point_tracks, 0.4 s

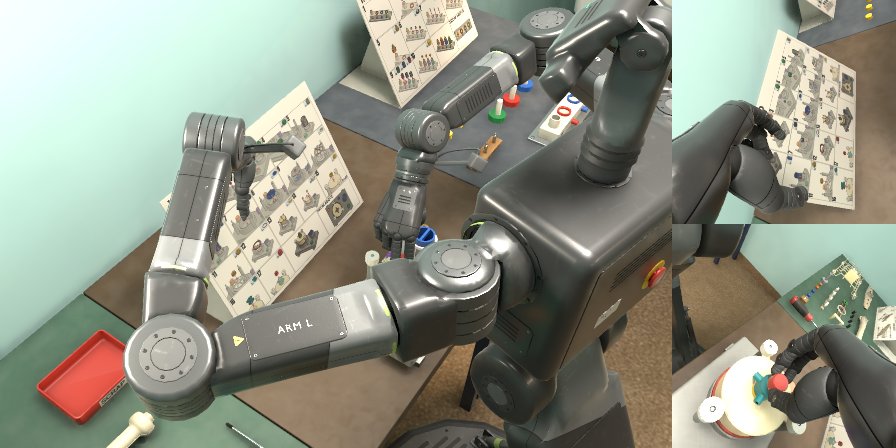R 122 57 1247, 0 72 69, -34 65 -68, 13, tips 16 33 124, 25 61 125, 6 60 125, -10 43 56, -22 42 51. L -142 -50 1133, 0 68 73, 0 73 -68, 41, tips 15 -9 124, 15 -85 126, 6 -43 74, -10 -40 66, -21 -39 59. Base. Camera 1927, 1 -69 -72
0: (409.7, 204.8, 1.164)
1: (407.2, 249.3, 1.258)
2: (402.1, 262.0, 1.236)
3: (0.016, 0.033, 0.124)
4: (0.025, 0.061, 0.125)
5: (0.006, 0.060, 0.125)
6: (-0.010, 0.043, 0.056)
7: (-0.022, 0.042, 0.051)
10: (238.3, 132.9, 1.046)
11: (243.7, 205.1, 1.113)
12: (247.0, 178.4, 1.154)
13: (0.015, -0.009, 0.124)
14: (0.015, -0.085, 0.126)
15: (0.006, -0.043, 0.074)
16: (-0.010, -0.040, 0.066)
17: (-0.021, -0.039, 0.059)
base: (0.000, 0.000, 0.000)

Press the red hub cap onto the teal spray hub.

0: (409.3, 208.2, 1.169)
1: (405.9, 254.7, 1.259)
2: (402.8, 262.5, 1.246)
3: (0.019, 0.056, 0.115)
4: (0.022, 0.047, 0.120)
5: (0.005, 0.050, 0.120)
6: (-0.010, 0.042, 0.056)
7: (-0.021, 0.042, 0.051)
10: (238.2, 132.9, 1.046)
11: (243.7, 205.1, 1.113)
12: (247.0, 178.3, 1.154)
